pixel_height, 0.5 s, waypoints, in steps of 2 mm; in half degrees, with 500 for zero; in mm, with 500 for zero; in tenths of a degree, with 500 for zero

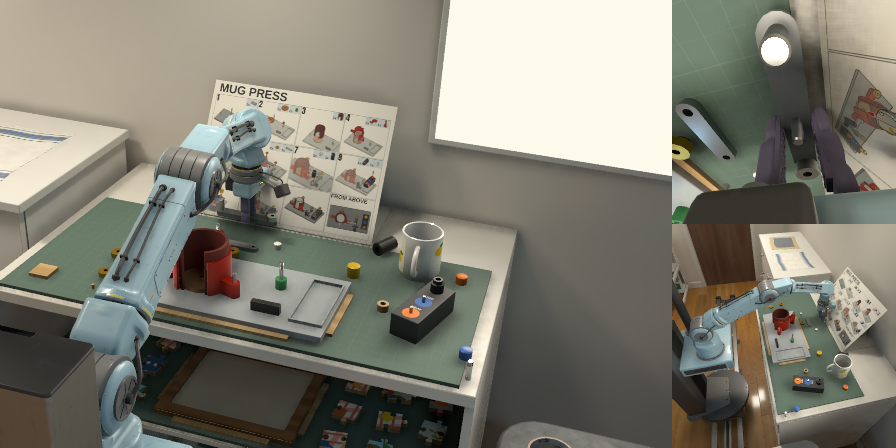R -146 861 1678, 1 100 0, 32 0 95, 21. Base. Camera 1762, 2 46 89, 100 -5 0

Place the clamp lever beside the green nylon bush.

R247181492500524500479
